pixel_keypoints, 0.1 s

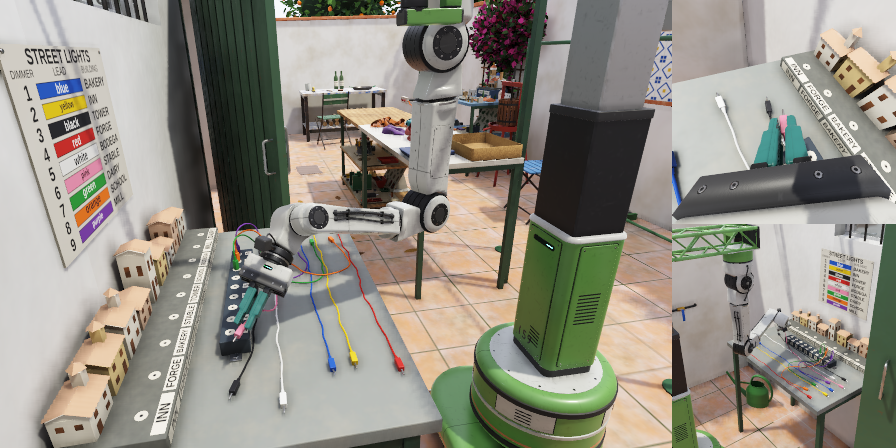R -175 185 797, -37 85 -38, -93 -37 8, 11. Base. Camera 562, -3 -92 -38

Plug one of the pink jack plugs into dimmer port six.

R431533491404616511395608506 B500500500
